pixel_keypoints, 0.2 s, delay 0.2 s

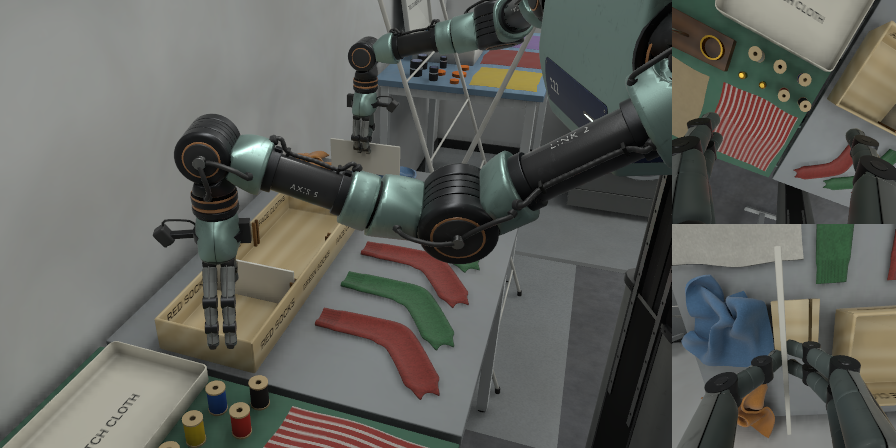R 73 -196 1644, 1 87 50, -36 47 -81, 0, tips 0 -8 144, 12 8 146, -12 8 146. L -152 111 913, 1 87 49, -4 -49 87, 126, tips 0 75 145, 12 -74 147, -12 -74 147. Base. Camera 800, -1 -87 -50

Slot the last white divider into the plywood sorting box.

R522310483523378484520382483t500521487i500483491m500482491 L382507500 B500500500
